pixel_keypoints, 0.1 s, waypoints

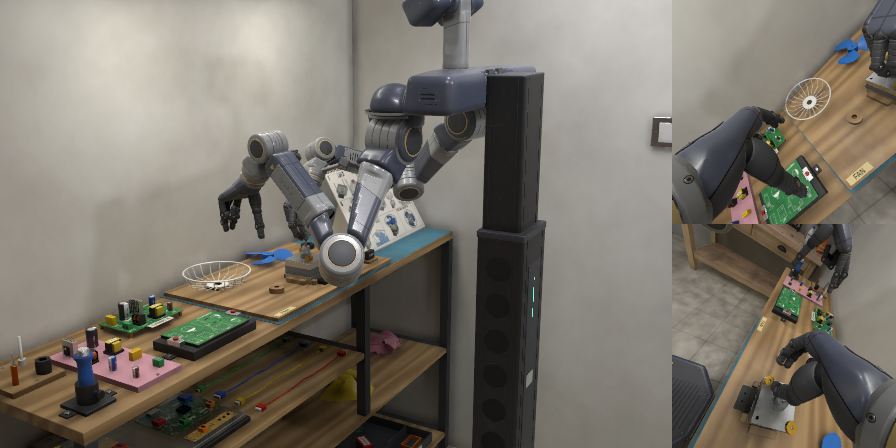R -72 25 1970, 15 98 12, -62 19 -76, 29, tips 15 25 124, 24 69 125, 6 69 125, -10 41 66, -21 39 59. L -213 13 1746, 2 97 24, 71 16 -68, 96, tips 15 12 123, 24 -106 124, 6 -106 126, -10 -40 66, -21 -39 60. Base. Camera 1476, -2 -97 -24

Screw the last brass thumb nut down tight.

R465443501476508500466513503t500501500i500500501m500500500r500500500l499500500 L407431502424512504395501501t500496500i500503500m500502500r500500501l500500500 B500500500
